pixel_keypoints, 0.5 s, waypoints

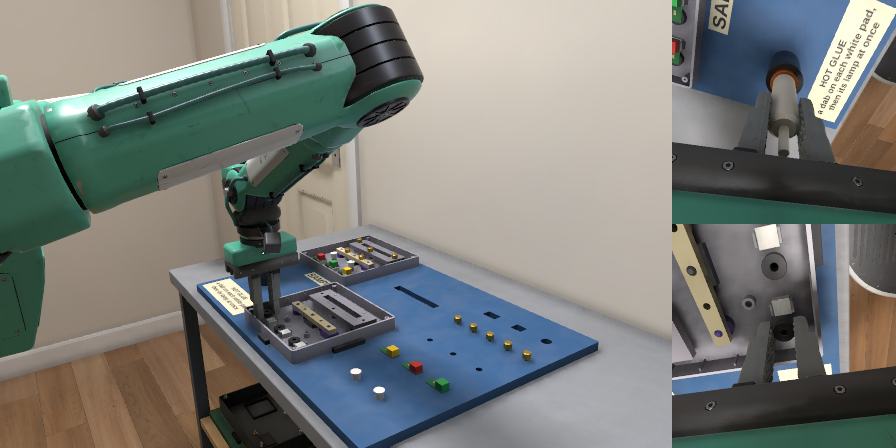R -116 141 951, 6 96 29, -86 19 -48, 18. L -149 -1 1091, 6 96 28, -78 22 -59, 23. Base. Camera 438, -5 -96 -28

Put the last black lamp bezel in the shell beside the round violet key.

R423530504434628498424632507 L416406499418499506427496494 B500500500
